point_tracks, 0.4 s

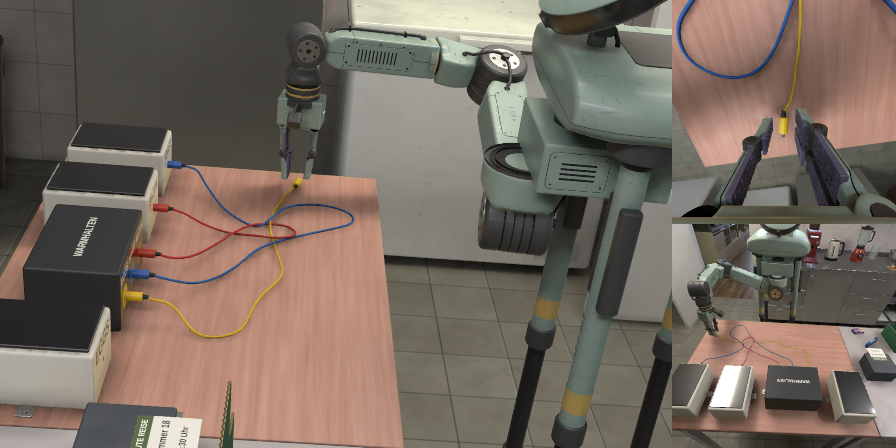R -75 -109 1934, -8 88 47, -98 -15 10, 28. Base. Camera 857, 8 -88 -47
0: (300.5, 108.6, 1.878)
1: (308.6, 168.4, 1.932)
2: (284.0, 164.8, 1.937)
base: (0.000, 0.000, 0.000)

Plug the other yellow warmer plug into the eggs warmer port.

0: (299.6, 121.2, 1.889)
1: (307.6, 180.4, 1.943)
2: (283.3, 176.7, 1.948)
